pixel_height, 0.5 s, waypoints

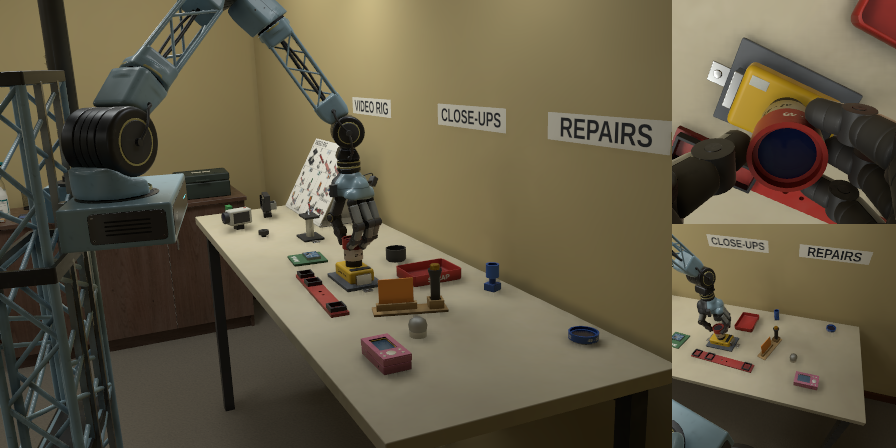R 17 449 1698, -1 100 0, 68 1 -73, 50, tips 0 -35 176, 30 23 176, 0 38 178, -30 24 177. Base. Camera 564, -1 23 97, 100 6 0

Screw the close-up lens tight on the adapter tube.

R352238116499604500485t500516495i500498500m500486498r500498499 B500500500
